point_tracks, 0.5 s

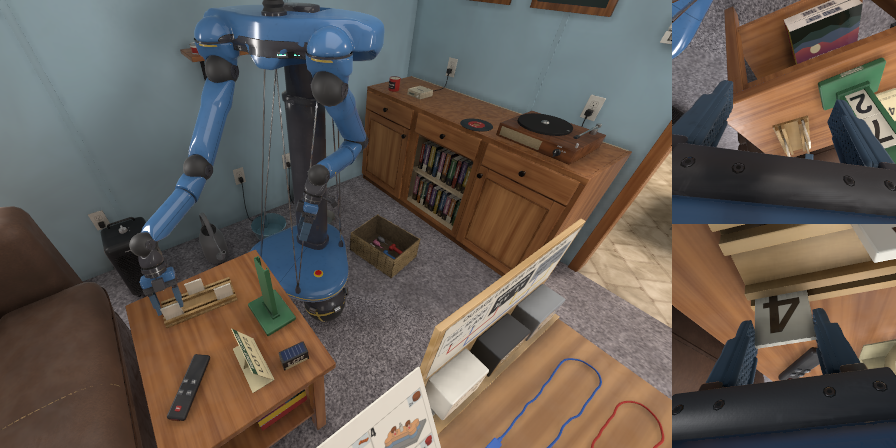R -545 271 1046, 20 93 30, 88 -31 36, 55. L -125 28 1196, -29 89 34, 15 39 -91, 94. Base. Camera 959, 0 -76 -65
0: (155.6, 273.2, 1.010)
1: (156.7, 310.1, 1.033)
2: (181.1, 301.0, 1.060)
10: (310.1, 201.0, 1.155)
11: (302.6, 237.0, 1.145)
12: (301.0, 224.3, 1.248)
base: (0.000, 0.000, 0.000)

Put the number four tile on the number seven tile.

0: (147.9, 259.3, 0.967)
1: (151.5, 297.2, 0.992)
2: (172.7, 289.7, 1.014)
